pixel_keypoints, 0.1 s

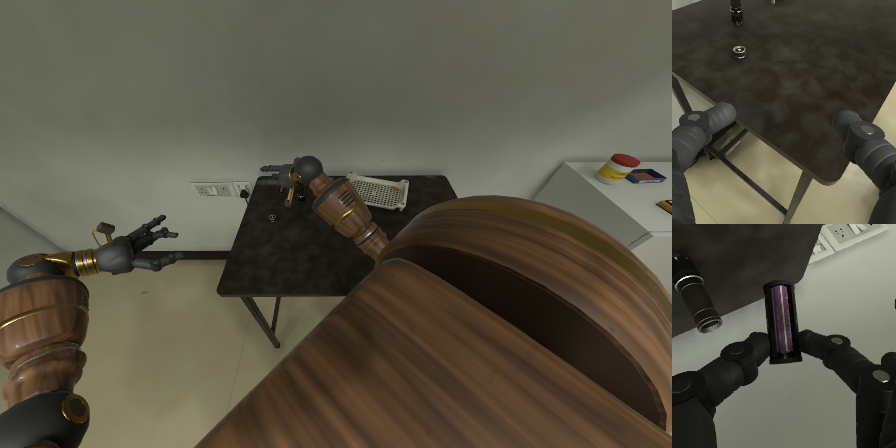R -182 -150 814, -47 -4 88, -87 -16 -47, 14, tips 0 -17 144, 23 78 145, 0 15 146, -23 78 145. L -437 58 622, 76 -18 62, 59 60 -54, 66, tips 0 43 145, 23 -100 131, 0 -41 147, -23 -100 131. Camera 671, 0 -68 -74

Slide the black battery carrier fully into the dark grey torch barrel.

R461423518455430515449430524t500515494i500500500m500479491r500500500 L278548500341549496335515503t500500500i500497497m500499500r500497497
